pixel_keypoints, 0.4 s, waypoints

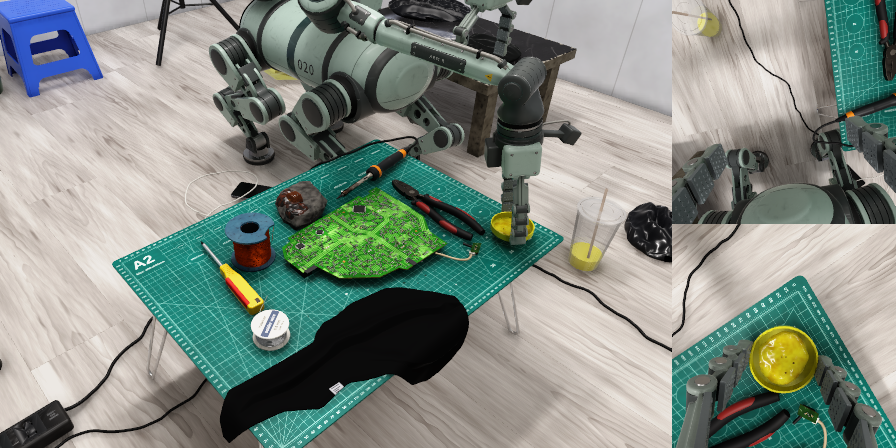R 293 -7 917, 15 78 61, -6 62 -78, 68. L 270 -304 1047, 0 79 62, -75 41 -52, 116. Camera 877, 0 -79 -62

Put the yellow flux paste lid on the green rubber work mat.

R677410510669480504677522513 L652161500
